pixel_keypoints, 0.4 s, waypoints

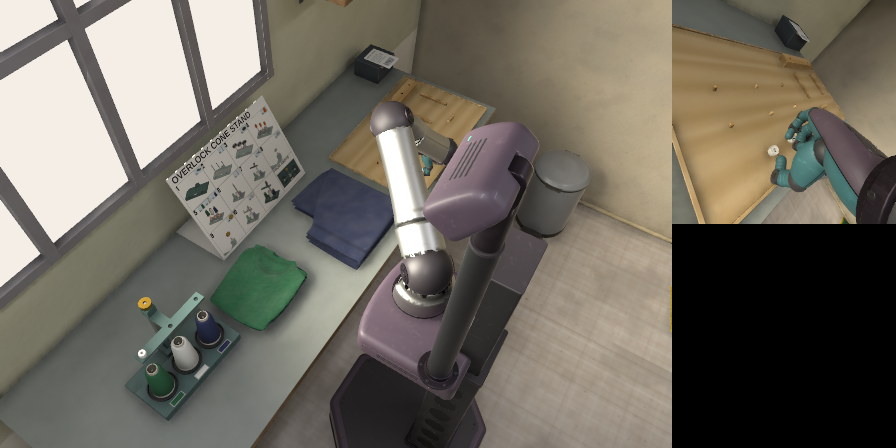R 293 -191 1813, -1 55 84, -3 -83 55, 16, tips 17 25 107, 17 69 108, 6 43 74, -10 40 66, -22 39 59. Base. Camera 1363, 1 -61 -79

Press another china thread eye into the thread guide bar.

R590384512587428510584412513t500500500i500500500m500500500r500500499l500500500 B500500500
